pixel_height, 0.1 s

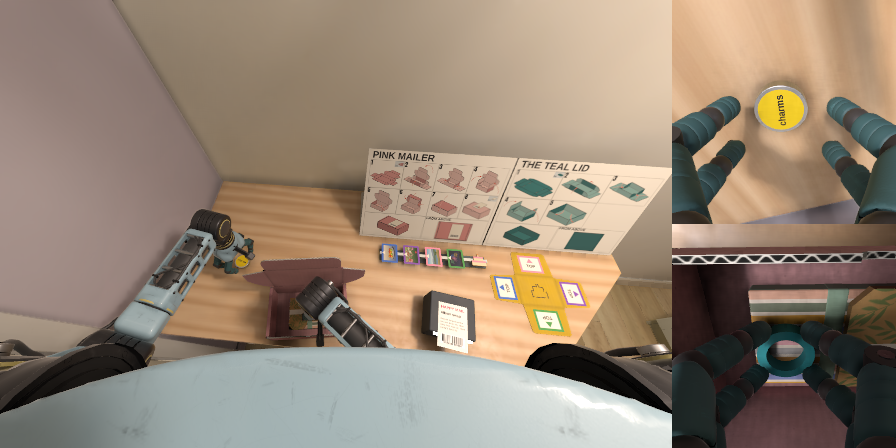R -39 738 138, 0 100 7, -100 0 -5, 19, tips 19 -16 131, 19 19 131, -19 22 131, -19 -20 131. L -309 728 297, -6 100 3, -46 0 -89, 59, tips 19 37 131, 19 -38 131, -19 -38 131, -19 38 131. Base. Head 0 60. Camera 775, 0 87 50, 100 0 0

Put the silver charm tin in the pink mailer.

R321310036500500500506t500496500i500504500m500504500r500496500 L240259022500500500492t500495500i500505500m500505500r500495500 B500500500
